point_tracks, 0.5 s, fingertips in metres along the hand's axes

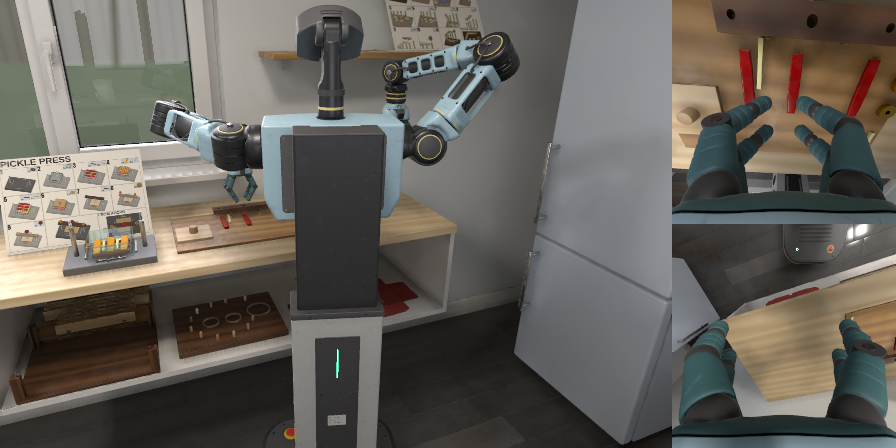R 177 -239 1470, -1 92 38, -100 3 -9, 112, tips 19 -66 131, 19 66 131, -19 66 131, -19 -66 131. L -331 -96 1664, -1 93 37, 90 -15 40, 25, tips 19 20 131, 19 -20 131, -19 -20 131, -19 21 131. Base. Camera 656, 1 -92 -38
0: (394.5, 106.0, 1.425)
1: (413.3, 145.3, 1.476)
2: (371.2, 145.9, 1.464)
3 thumb: (0.019, -0.066, 0.131)
4 index: (0.019, 0.066, 0.131)
5 middle: (-0.019, 0.066, 0.131)
6 ring: (-0.019, -0.066, 0.131)
10: (237.9, 161.8, 1.619)
11: (246.4, 194.6, 1.673)
12: (233.9, 196.2, 1.655)
13 thumb: (0.019, 0.020, 0.131)
14 index: (0.019, -0.020, 0.131)
15 middle: (-0.019, -0.020, 0.131)
16 ring: (-0.019, 0.021, 0.131)
base: (0.000, 0.000, 0.000)

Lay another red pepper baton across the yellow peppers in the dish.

0: (394.5, 106.0, 1.424)
1: (413.2, 145.3, 1.476)
2: (371.2, 145.9, 1.464)
10: (243.4, 174.6, 1.646)
11: (251.9, 206.4, 1.699)
12: (239.3, 208.0, 1.684)
14 index: (0.019, -0.021, 0.131)
15 middle: (-0.019, -0.021, 0.131)
